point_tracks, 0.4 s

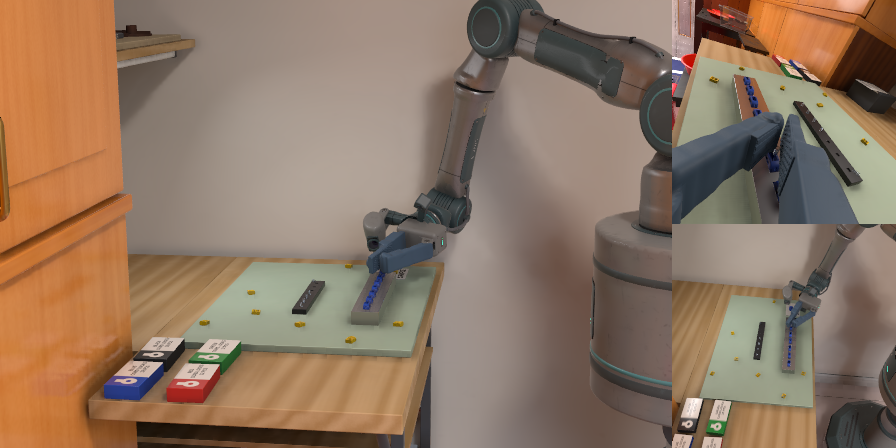R 71 69 1949, -56 38 -73, -83 -18 53, 3. Base. Camera 536, -1 -98 -21
0: (411.0, 235.4, 2.037)
1: (381.5, 263.8, 1.942)
2: (370.2, 261.1, 1.955)
base: (0.000, 0.000, 0.000)

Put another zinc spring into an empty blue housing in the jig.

0: (411.1, 237.8, 2.036)
1: (381.7, 266.7, 1.942)
2: (369.7, 263.6, 1.955)
